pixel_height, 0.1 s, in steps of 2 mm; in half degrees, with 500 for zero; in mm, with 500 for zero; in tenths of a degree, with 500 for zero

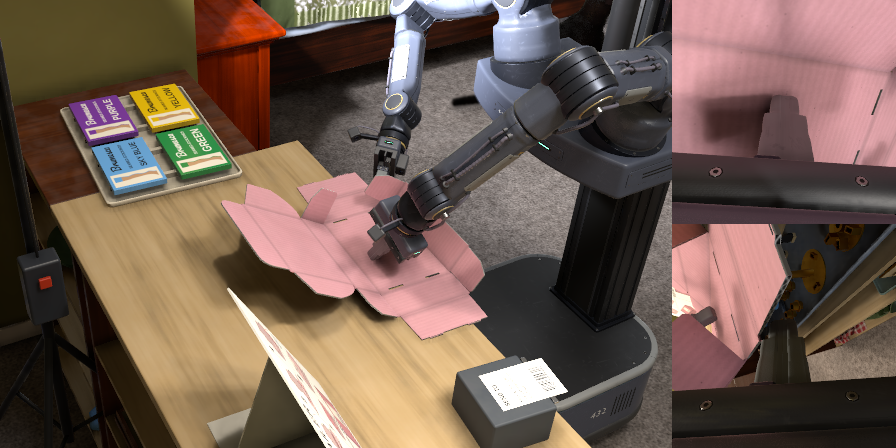R 130 1173 1626, -27 44 -86, 5 89 44, 0. L 123 1139 1405, -36 87 34, -50 -49 71, 0. Base. Camera 1870, 3 61 79, 100 -4 0

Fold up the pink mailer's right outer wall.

R369190360501496494501 L376253363500500499501 B500500500
